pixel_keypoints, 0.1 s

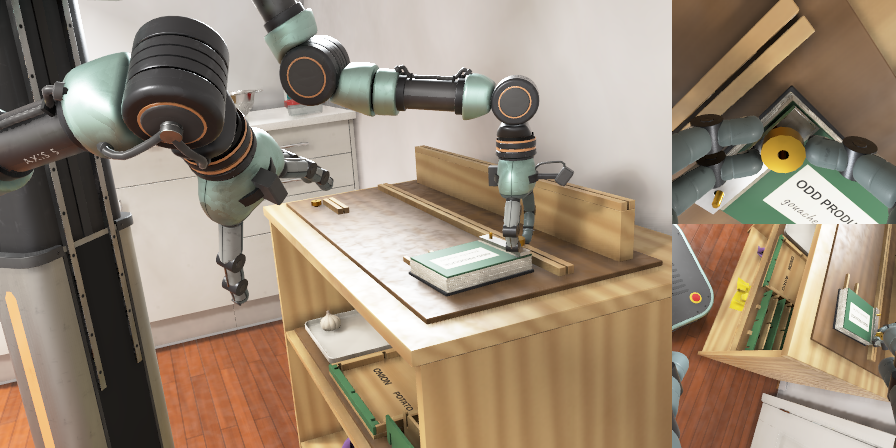R -60 8 637, 22 46 86, 51 -81 30, 126, tips 0 -75 146, 12 74 147, -12 74 147. L 292 37 990, 10 95 28, -42 30 -86, 24, tips 0 21 130, 12 -20 131, -12 -20 131. Base. Camera 390, -10 -96 -28

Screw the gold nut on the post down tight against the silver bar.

R400419500 L678424501684539496673526505t500501500i500500500m500500500 B500500500
